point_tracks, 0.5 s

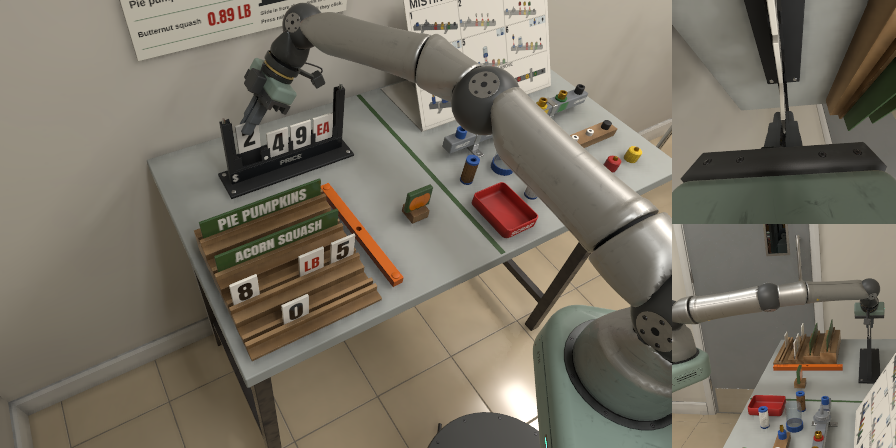R -176 -193 1011, -53 72 44, 48 69 -54, 4. Camera 807, 4 -63 -77
0: (275.2, 74.2, 0.958)
1: (243.6, 122.1, 1.017)
2: (248.3, 129.2, 1.004)

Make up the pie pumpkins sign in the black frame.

0: (275.2, 79.4, 0.967)
1: (244.6, 127.5, 1.025)
2: (248.4, 133.3, 1.014)
